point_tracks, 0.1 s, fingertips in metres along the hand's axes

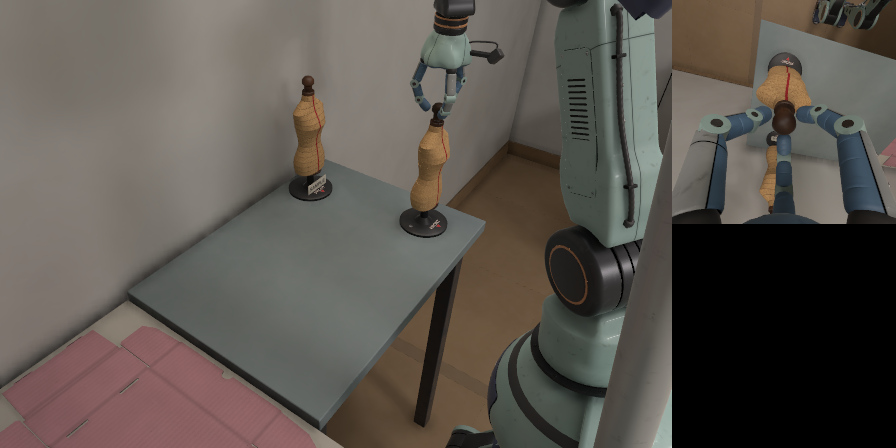R 204 -233 1058, -1 78 62, -79 38 -49, 32, tips 0 -24 146, 21 12 147, -21 12 146. Base. Camera 1576, 1 -79 -61
0: (446.3, 45.2, 0.984)
1: (446.9, 101.8, 1.071)
2: (428.7, 108.8, 1.046)
3 thumb: (0.000, -0.024, 0.146)
4 index: (0.021, 0.012, 0.147)
5 middle: (-0.021, 0.012, 0.146)
base: (0.000, 0.000, 0.000)

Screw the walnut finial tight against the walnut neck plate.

0: (445.9, 45.3, 0.984)
1: (446.5, 101.6, 1.071)
2: (428.9, 109.1, 1.045)
3 thumb: (0.000, -0.023, 0.146)
4 index: (0.020, 0.013, 0.147)
